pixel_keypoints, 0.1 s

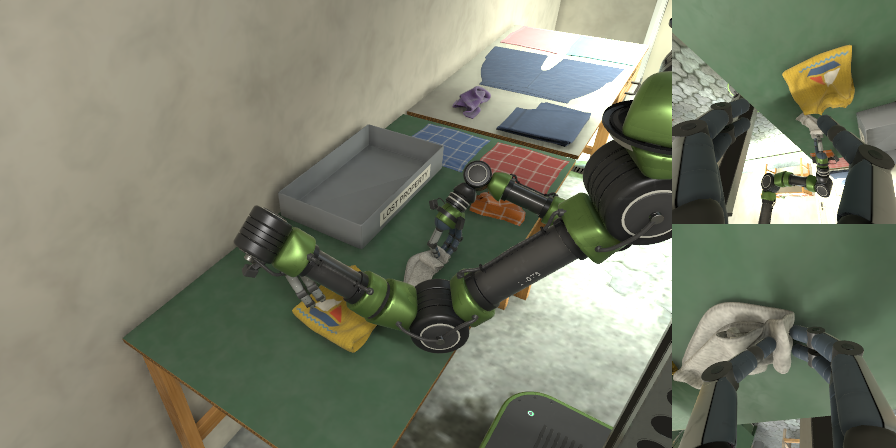R 298 77 1461, -8 83 55, 83 -25 50, 15, tips 0 -17 145, 12 15 147, -12 15 147. L -56 118 1041, 38 64 67, -33 -58 74, 75, tips 0 46 145, 12 -46 147, -12 -45 146. Base. Camera 1004, -4 -78 -62

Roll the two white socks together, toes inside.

R613486500600541502608538499t500505500i500495500m500495500 L444532500465563502478613498t500500500i500500500m500500500 B500500500
